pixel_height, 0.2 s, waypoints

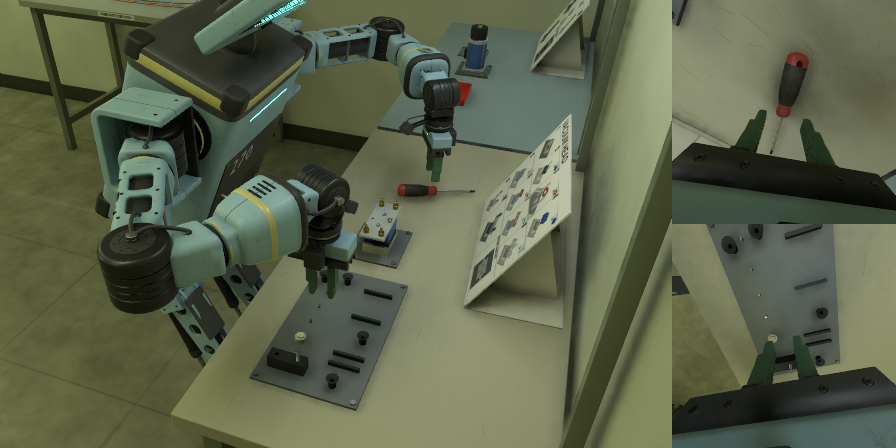R -18 734 852, 1 100 1, 93 0 -36, 26. L 252 786 1364, 0 100 0, -10 0 100, 48. Base. Camera 856, 0 57 82, 100 -1 0

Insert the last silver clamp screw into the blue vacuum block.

R308305117501499501500 L432170070 B500500500
